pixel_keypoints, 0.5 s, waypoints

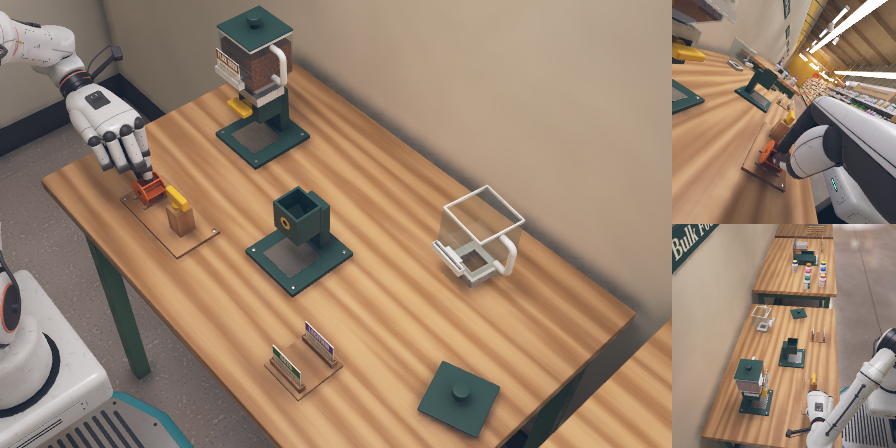R -373 -97 1549, 27 84 48, 61 23 -75, 0, tips 21 53 177, 24 73 178, 9 62 105, -14 57 93, -30 56 84. Base. Camera 1169, 1 -66 -75

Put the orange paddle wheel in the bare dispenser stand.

R284344501306425501311428501t501511497i501494497m500500491r500500492l501501493 B500500500
